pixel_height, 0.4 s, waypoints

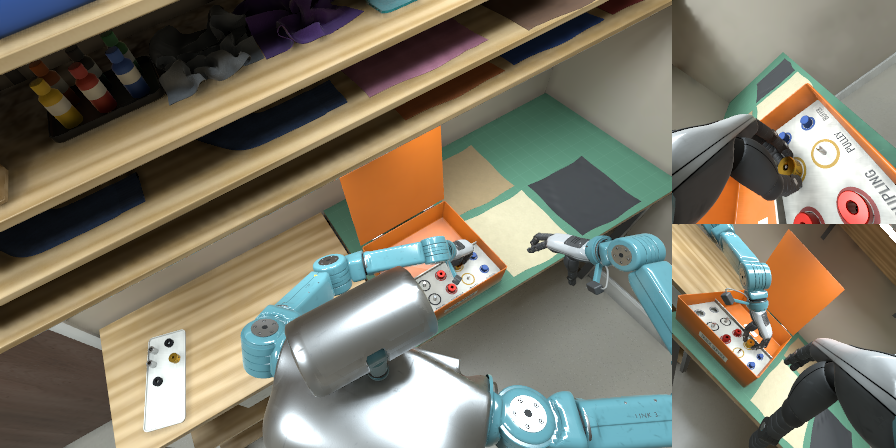R 396 915 427, 0 100 0, -55 0 83, 96, tips 15 -12 123, 21 106 124, 4 106 125. L 210 1101 538, 0 100 0, -78 0 -62, 25, tips 14 -25 124, 21 -64 126, 4 -66 125. Base. Camera 1178, -13 83 55, 99 16 0

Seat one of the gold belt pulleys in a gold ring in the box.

R551263263500500500500 L457262076500500500512t500506500i500491500m500493500 B500500500
